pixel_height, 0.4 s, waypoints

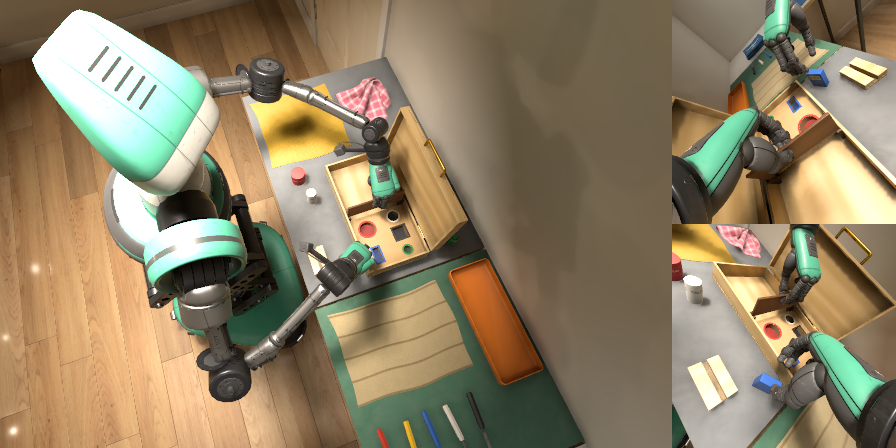R 45 1133 350, -6 100 6, 66 -1 76, 36, tips 15 21 124, 24 72 125, 6 72 125, -10 40 66, -21 39 60. L 123 1136 536, 3 100 -4, -25 4 97, 1, tips 16 -39 124, 23 -55 125, 6 -54 126, -10 -43 56, -22 -42 51. Base. Camera 1230, 0 93 38, 100 0 0

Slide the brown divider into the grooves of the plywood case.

R349261097500500500501t500500500i500501500m500500500r500500500l500500500 L375202074500500500499t500481493i498508497m499511495r500500500l500500500
